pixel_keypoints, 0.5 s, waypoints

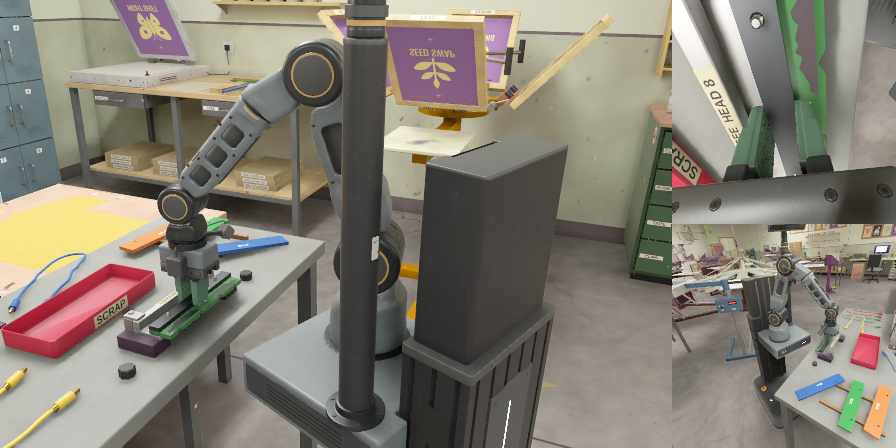R -272 132 1080, 0 93 38, 93 14 -35, 21. Base. Camera 586, 1 -93 -37

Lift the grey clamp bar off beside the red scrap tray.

R340485492339570492354575494 B500500500
